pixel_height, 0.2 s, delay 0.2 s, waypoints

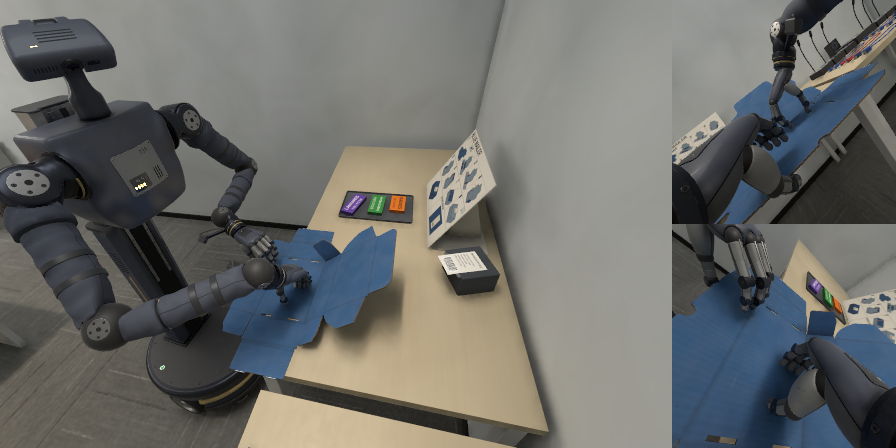R -172 703 576, 6 100 -1, 38 -1 92, 52, tips 15 13 125, 21 80 126, 4 80 125, -12 81 122, -28 83 109. L -280 698 695, 44 83 -34, -66 56 50, 54, tips 16 -12 124, 21 -80 125, 4 -81 125, -12 -81 122, -27 -83 109. Base. Camera 721, -4 62 79, 100 6 0

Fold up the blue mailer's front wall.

R291294006501500500497t500503500i500499500m500500500r500501500l501500500 L265255063506500508498t499497500i499501500m500501500r500500500l500500500 B500500501
